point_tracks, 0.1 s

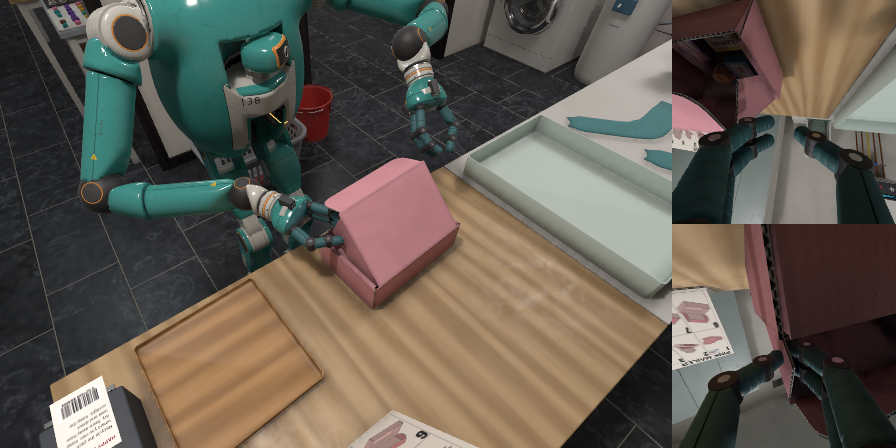R 7 24 727, 85 38 -36, 52 -70 49, 0, tips 0 -8 144, 12 5 147, -12 7 147. L 224 -162 808, 29 96 -4, 91 -26 33, 21, tips 0 20 145, 12 -18 147, -12 -18 147. Base. Camera 1480, -2 -66 -75
0: (288.0, 212.6, 0.770)
1: (335.9, 239.5, 0.722)
2: (341.3, 232.0, 0.731)
3: (0.000, -0.008, 0.144)
4: (0.012, 0.005, 0.147)
5: (-0.012, 0.007, 0.147)
10: (423.8, 93.2, 0.813)
11: (448.5, 144.6, 0.814)
12: (432.8, 148.3, 0.801)
13: (0.000, 0.020, 0.145)
14: (0.012, -0.018, 0.147)
15: (-0.012, -0.018, 0.147)
base: (0.000, 0.000, 0.000)

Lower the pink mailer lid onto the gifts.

0: (288.1, 212.7, 0.770)
1: (336.1, 239.6, 0.721)
2: (341.5, 232.1, 0.731)
3: (0.000, 0.012, 0.133)
4: (0.012, -0.012, 0.136)
5: (-0.012, -0.015, 0.134)
10: (437.0, 80.8, 0.755)
11: (452.2, 140.3, 0.783)
12: (436.3, 143.2, 0.768)
14: (0.012, -0.018, 0.146)
